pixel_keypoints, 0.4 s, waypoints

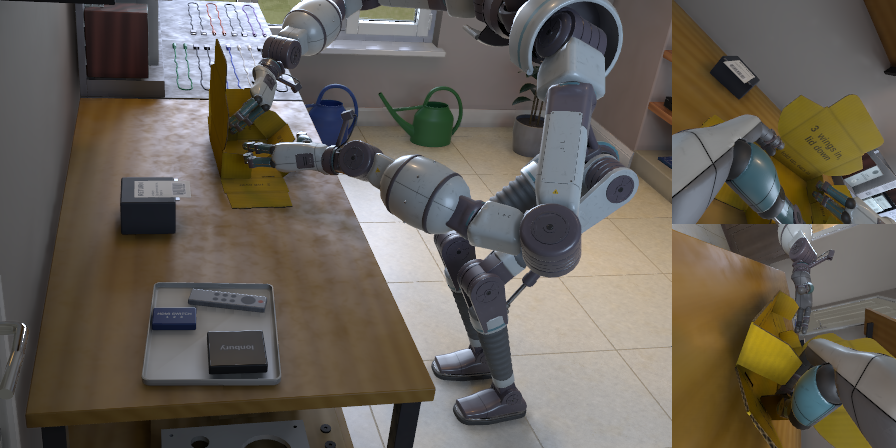R -265 -255 2144, -72 69 8, 22 34 -92, 0, tips 18 48 152, 29 64 154, 5 66 154. L -142 -189 1947, -41 -30 86, 90 -28 33, 113, tips 21 9 153, 30 -125 155, 6 -124 155. Base. Camera 1633, 9 -87 -48

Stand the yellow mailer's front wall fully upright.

R429305501397354501398356501t507531487i499478489m501488495 L461416508462382507411412500t500499500i500500500m499499500 B500500500
